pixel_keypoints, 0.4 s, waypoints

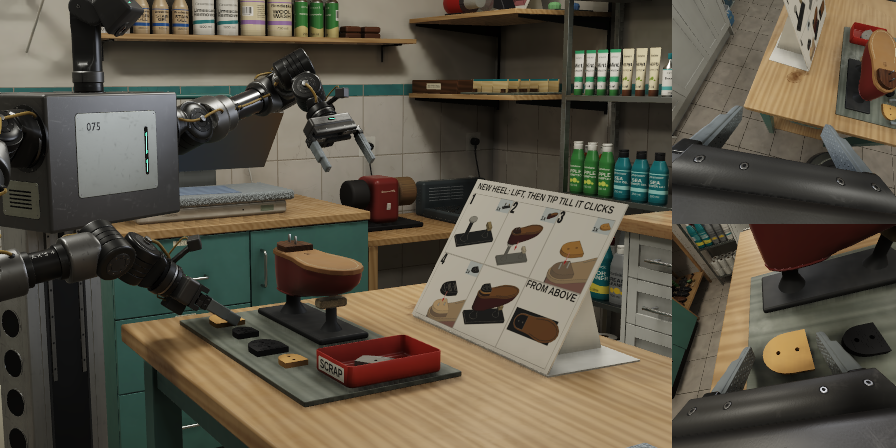R -214 168 1736, 71 51 49, 49 13 -86, 86. L 28 -142 2077, 44 80 -40, -83 19 -53, 110. Camera 466, 0 -99 -16

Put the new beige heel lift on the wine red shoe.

R337587500379626492394639509 L488345500
